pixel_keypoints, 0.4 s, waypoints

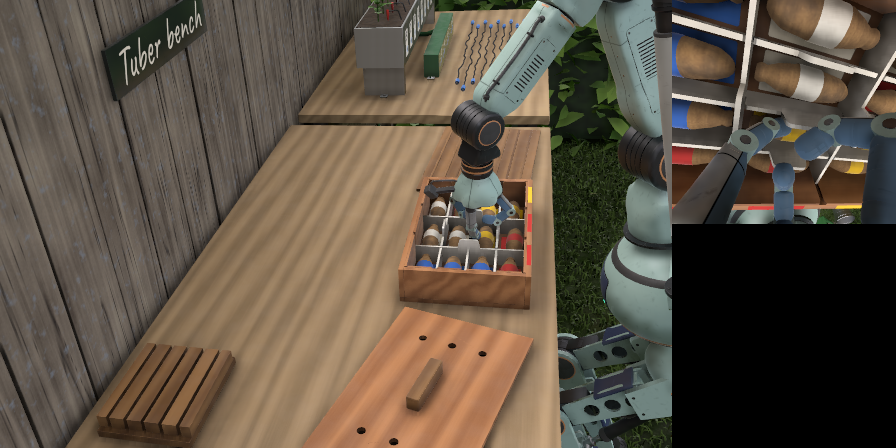R 284 17 1491, 11 78 61, 46 -59 67, 9, tips 0 0 147, 17 9 109, -16 9 108. Base. Camera 846, -9 -86 -50

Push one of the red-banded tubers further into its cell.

R642428492639509492645493495t500500500i500500500m500500500 B500500500
